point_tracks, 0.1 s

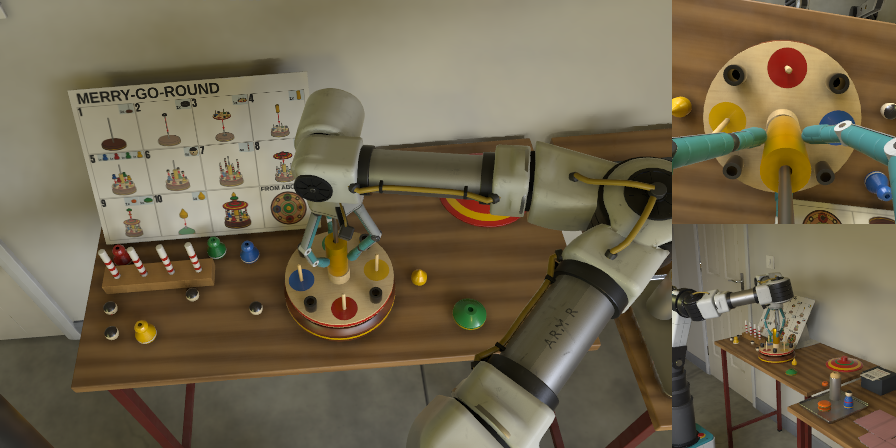R 2 45 1007, 3 57 82, -95 -24 20, 36, tips 0 -24 199, 22 12 199, -21 12 199. Base. Camera 979, -4 -58 -81
0: (333.8, 207.0, 0.908)
1: (352.2, 254.6, 1.001)
2: (320.0, 246.3, 1.012)
3: (0.000, -0.024, 0.199)
4: (0.022, 0.012, 0.199)
5: (-0.021, 0.012, 0.199)
base: (0.000, 0.000, 0.000)

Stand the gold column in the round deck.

0: (333.9, 206.1, 0.907)
1: (355.2, 254.6, 0.999)
2: (317.3, 244.9, 1.012)
3: (0.000, -0.030, 0.199)
4: (0.025, 0.014, 0.199)
5: (-0.025, 0.015, 0.199)
